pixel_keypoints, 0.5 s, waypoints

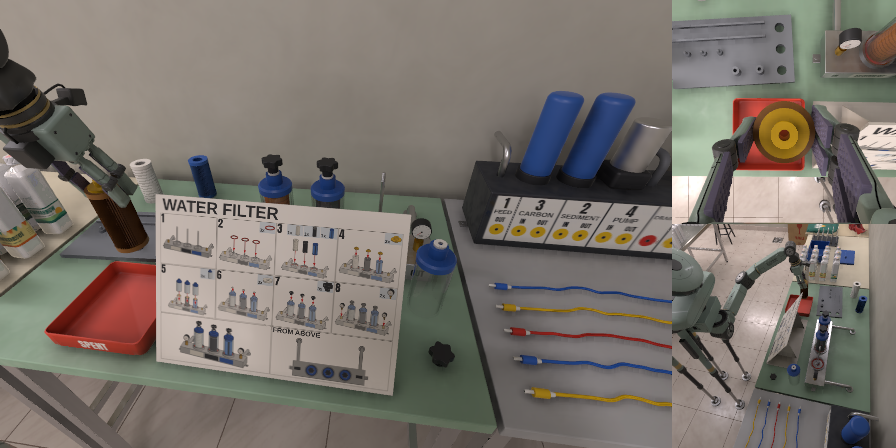R -386 -57 523, 4 54 84, 99 8 -10, 55. Base. Camera 544, 0 -79 -61

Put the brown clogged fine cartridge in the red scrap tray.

R244449623274508599309513601
